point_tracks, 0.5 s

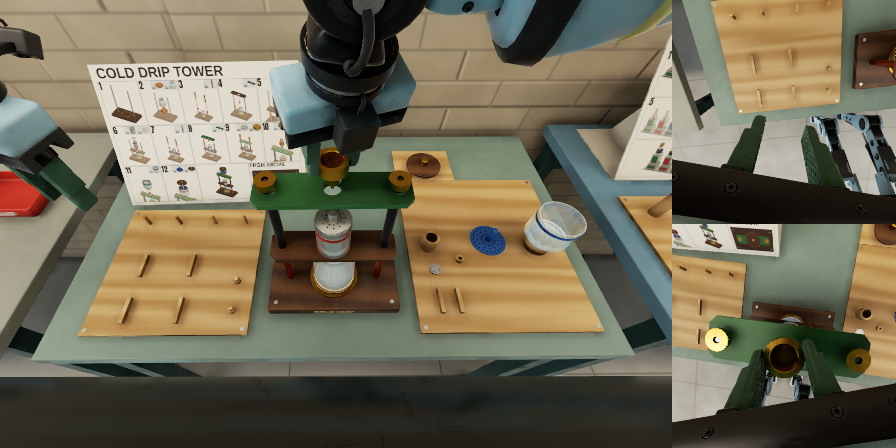R -4 -75 353, -9 35 93, 94 -29 20, 39. L -322 -37 364, 0 57 82, 94 27 -19, 39. Base. Head 0 55. Camera 573, 0 -57 -82
0: (343.8, 75.0, 0.241)
1: (307.1, 164.3, 0.347)
2: (354.5, 151.9, 0.359)
10: (-34.1, 103.1, 0.265)
11: (85.7, 198.9, 0.359)
12: (46.8, 186.3, 0.370)
base: (0.000, 0.000, 0.000)
head: (-0.001, 0.960)

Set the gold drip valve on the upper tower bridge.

0: (343.7, 82.0, 0.248)
1: (323.2, 164.1, 0.357)
2: (339.3, 159.9, 0.362)
10: (-34.2, 102.9, 0.265)
11: (85.7, 198.7, 0.359)
12: (46.9, 186.1, 0.370)
